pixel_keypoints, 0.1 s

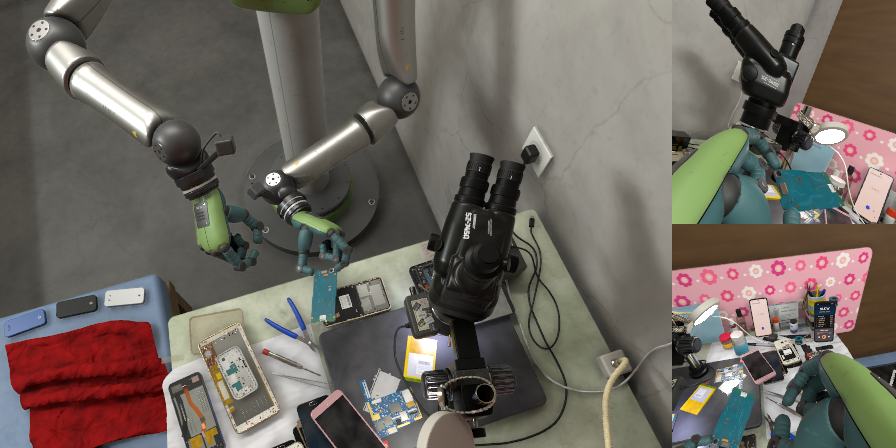R -129 45 894, 65 41 64, -17 90 -41, 3, tips 18 33 105, 18 58 106, 6 43 73, -10 40 65, -21 39 59. L -22 98 1001, 9 98 -15, -88 15 45, 28, tips 17 -18 108, 16 -77 108, 6 -45 63, -10 -42 56, -22 -42 52. Camera 1095, -2 -43 -90

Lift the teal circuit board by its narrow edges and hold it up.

R399524491451545505449569504t500499501i499503501m500500502r499500501l500499501 L483483500481577496496574503t500483495i503518493m500500500r500500500l501501500
